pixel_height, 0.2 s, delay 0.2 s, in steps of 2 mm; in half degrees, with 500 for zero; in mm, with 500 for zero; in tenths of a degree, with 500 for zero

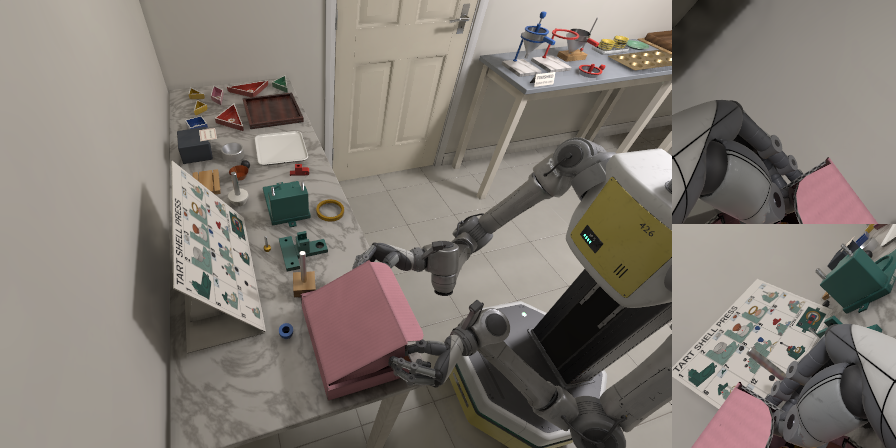R 86 773 562, -74 8 -67, -67 0 74, 1, tips 17 42 134, 27 60 137, 7 60 137, -11 47 60. L 153 774 340, -99 8 14, 15 1 99, 2, tips 17 -42 134, 27 -60 137, 8 -60 136, -12 -47 60. Base. Camera 1680, 2 73 69, 100 -3 0

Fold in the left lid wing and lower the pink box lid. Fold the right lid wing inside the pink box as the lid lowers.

R360273452501499499502t500499500i500500500m500501500r500500500 L395357452500501499498t501486495i497509497m499509496r500500500 B500500500
